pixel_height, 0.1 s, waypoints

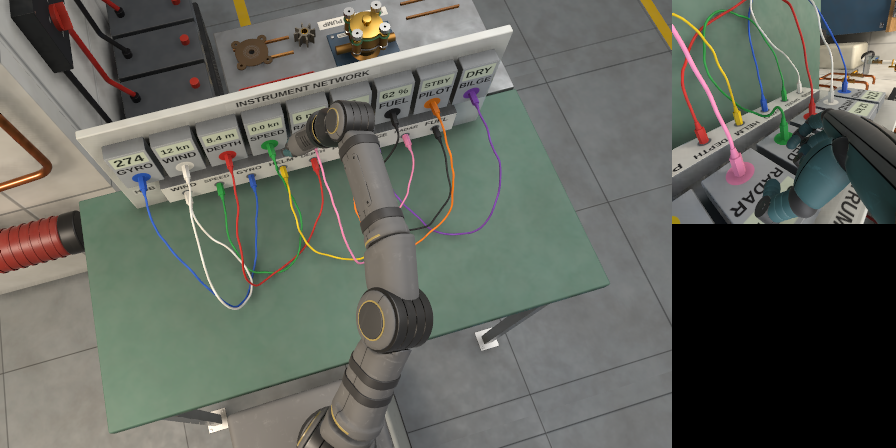R -64 938 551, 4 75 66, -88 34 -33, 25, tips 14 13 90, 13 66 91, 5 37 62. Base. Camera 1181, -1 93 37, 100 1 0

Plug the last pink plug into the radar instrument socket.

R330199256506501503501t500500500i500500500m500500499 B500500500
